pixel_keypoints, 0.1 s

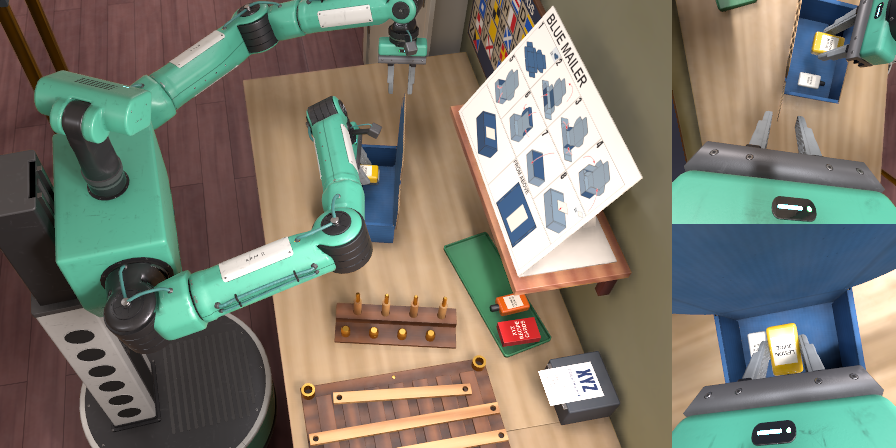R 70 -127 1780, 44 54 72, -8 82 -56, 43. L 155 -328 1775, 0 79 61, -100 -4 6, 35. Base. Camera 2373, -1 -57 -82

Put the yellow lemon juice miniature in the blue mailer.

R507380506529412504527438506 L566226500 B500500500
